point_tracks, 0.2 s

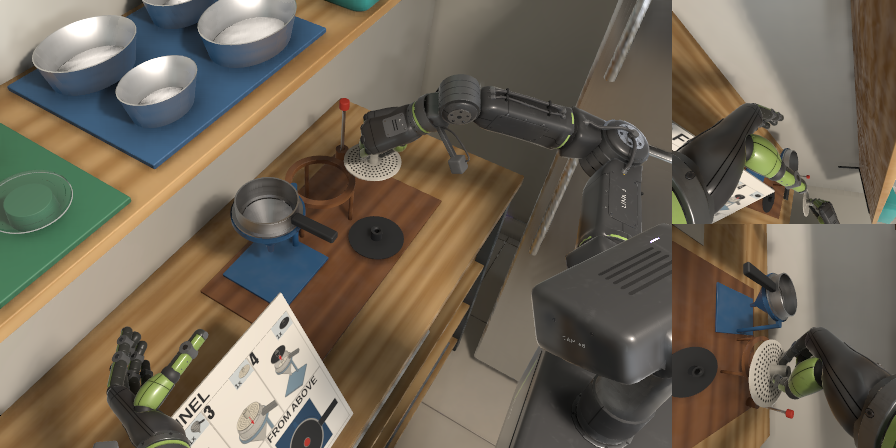R 72 -133 1161, -17 19 97, -96 19 -20, 7, tips 15 30 124, 16 60 125, 6 45 63, -10 43 56, -22 42 51. L -217 143 761, 23 -80 56, 88 -8 -47, 96, tips 15 12 123, 21 -106 124, 4 -106 125, -13 -107 122, -28 -104 102. Base. Camera 1060, 3 -65 -76
0: (388.6, 132.7, 1.045)
1: (379.3, 152.3, 1.163)
2: (366.0, 154.6, 1.158)
3: (0.015, 0.030, 0.124)
4: (0.016, 0.060, 0.125)
5: (0.006, 0.045, 0.063)
6: (-0.010, 0.043, 0.056)
7: (-0.022, 0.042, 0.051)
10: (120.6, 432.4, 0.694)
11: (196.9, 337.7, 0.734)
12: (127.7, 336.9, 0.788)
13: (0.015, 0.012, 0.123)
14: (0.021, -0.106, 0.124)
15: (0.004, -0.106, 0.125)
16: (-0.013, -0.107, 0.122)
17: (-0.028, -0.104, 0.102)
base: (0.000, 0.000, 0.000)

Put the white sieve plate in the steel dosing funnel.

0: (369.2, 130.9, 1.013)
1: (356.8, 152.0, 1.130)
2: (346.8, 154.4, 1.125)
3: (0.017, 0.047, 0.119)
4: (0.018, 0.044, 0.119)
6: (-0.011, 0.043, 0.056)
10: (120.3, 432.6, 0.694)
11: (196.6, 337.9, 0.734)
12: (127.4, 337.0, 0.788)
